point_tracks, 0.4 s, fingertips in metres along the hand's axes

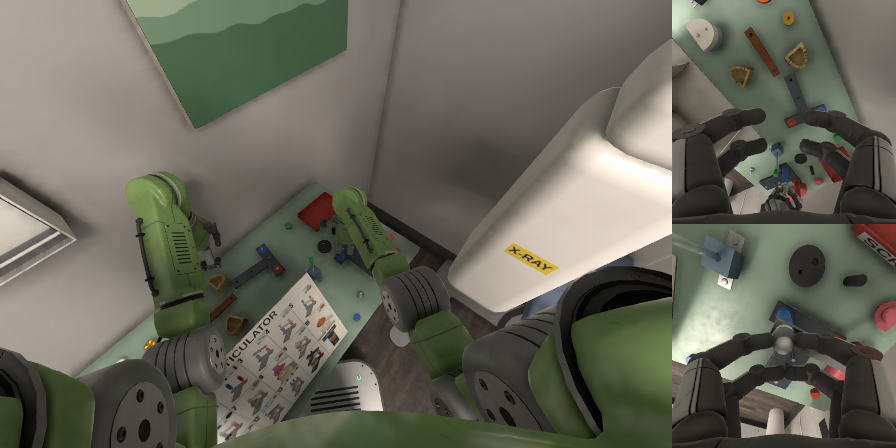R 37 81 870, 0 56 83, 21 -81 55, 17, tips 19 -16 131, 18 17 130, -18 7 126, -18 -7 126. L -339 85 674, 0 56 83, -27 -80 54, 37, tips 18 26 130, 18 -26 131, -18 -26 130, -18 26 130. Base. Head -7 56. Camera 1669, 0 -56 -83
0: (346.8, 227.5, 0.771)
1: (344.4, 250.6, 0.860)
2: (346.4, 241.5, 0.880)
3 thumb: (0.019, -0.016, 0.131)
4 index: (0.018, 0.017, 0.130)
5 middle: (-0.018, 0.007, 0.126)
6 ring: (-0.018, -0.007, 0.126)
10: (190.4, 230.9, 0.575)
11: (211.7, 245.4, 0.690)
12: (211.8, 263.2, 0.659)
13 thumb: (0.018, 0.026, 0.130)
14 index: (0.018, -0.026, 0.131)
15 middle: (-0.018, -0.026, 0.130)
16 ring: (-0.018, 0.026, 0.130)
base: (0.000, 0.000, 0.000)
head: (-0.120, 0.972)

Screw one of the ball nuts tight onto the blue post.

0: (343.9, 230.8, 0.764)
1: (340.0, 250.3, 0.861)
2: (345.8, 247.8, 0.866)
3 thumb: (0.019, -0.008, 0.126)
4 index: (0.018, 0.005, 0.124)
5 middle: (-0.018, 0.005, 0.125)
6 ring: (-0.018, -0.005, 0.125)
10: (190.5, 230.8, 0.575)
11: (211.8, 245.3, 0.690)
12: (211.9, 263.1, 0.659)
13 thumb: (0.018, 0.026, 0.129)
14 index: (0.018, -0.026, 0.130)
15 middle: (-0.018, -0.025, 0.130)
